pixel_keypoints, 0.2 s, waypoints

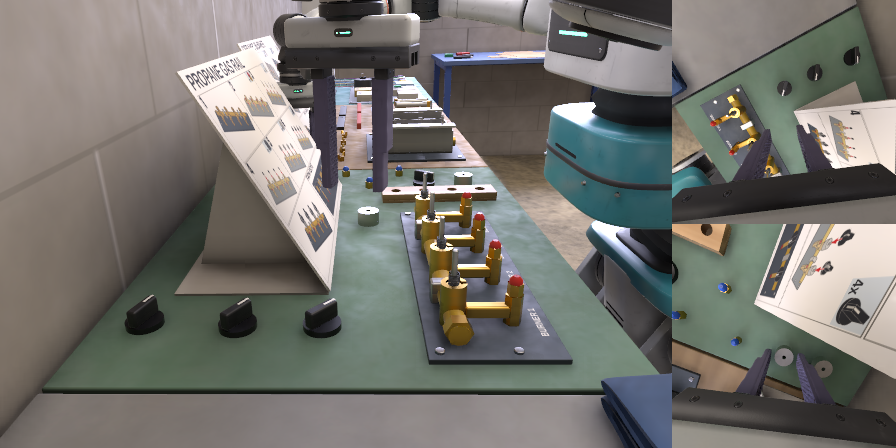R -72 -122 1077, 3 93 37, -98 11 -19, 47. L 21 -52 580, 4 93 37, -94 -10 34, 47. Base. Camera 316, -3 -93 -37

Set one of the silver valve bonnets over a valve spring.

R461327501471413497458414505 L516261499490426499547433499 B500500500
